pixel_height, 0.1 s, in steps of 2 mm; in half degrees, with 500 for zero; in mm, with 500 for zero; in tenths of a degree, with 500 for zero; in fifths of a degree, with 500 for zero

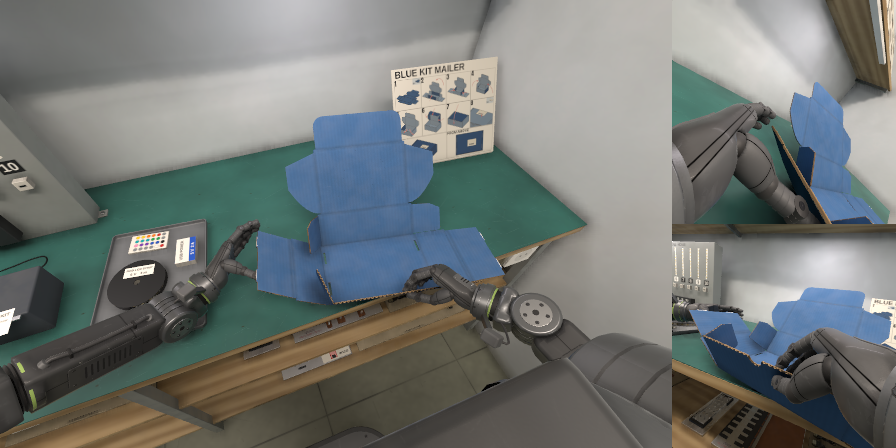R 145 537 276, -71 70 7, -35 -44 83, 0, tips 14 36 102, 20 47 104, 3 45 105, -10 44 102, -23 45 92. L -148 510 357, 96 9 26, 25 14 -96, 81, tips 13 28 93, 18 -106 93, 4 -107 94, -11 -107 91, -25 -102 73. Base. Head -20 50. Camera 1399, 0 77 64, 100 0 0

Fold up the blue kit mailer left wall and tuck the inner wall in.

R410291431t504532478i497482491m501488494r500497499l500500500 L263249444t500500500i500500500m500500500r500501501l500500500 B500500500
